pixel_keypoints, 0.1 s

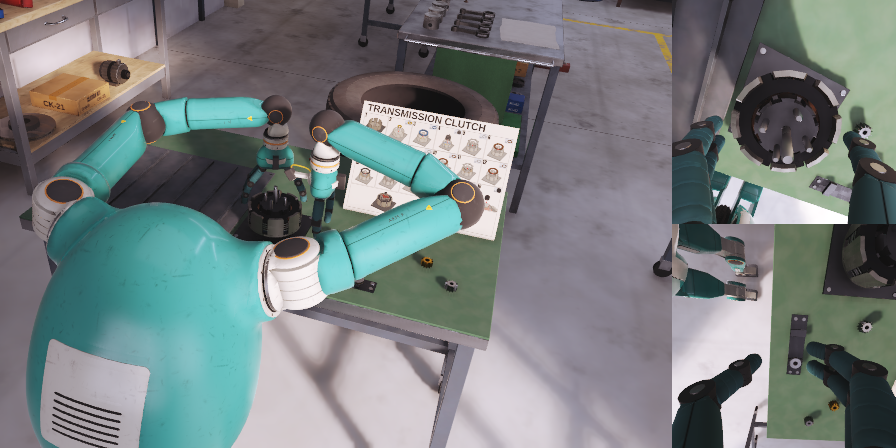R -35 1 1358, -8 81 58, 16 -56 81, 49, tips 0 -33 145, 12 32 146, -12 33 147. L -156 -70 1563, -8 82 57, 99 0 13, 126, tips 0 75 145, 12 -74 146, -12 -74 146. Base. Camera 945, 8 -82 -57

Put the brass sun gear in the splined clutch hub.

R503433514496513515501490511t500503500i500497500m500496499 L439378488t500501500i500500500m500500500 B500500500
